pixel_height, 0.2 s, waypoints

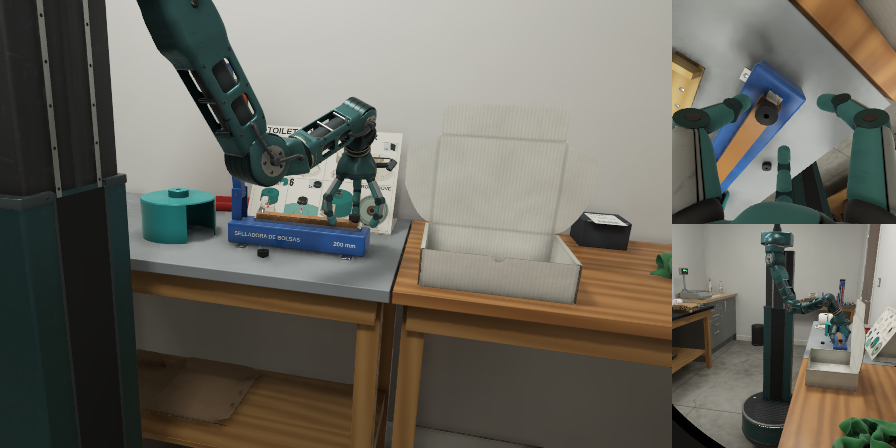R 54 279 1112, 0 100 0, -11 0 -99, 87, tips 0 -52 152, 45 26 153, -45 26 152. Base. Camera 373, 1 26 97, 100 -4 0

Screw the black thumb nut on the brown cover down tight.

R353215094500483500493t500506500i496497500m504497500 B500500500
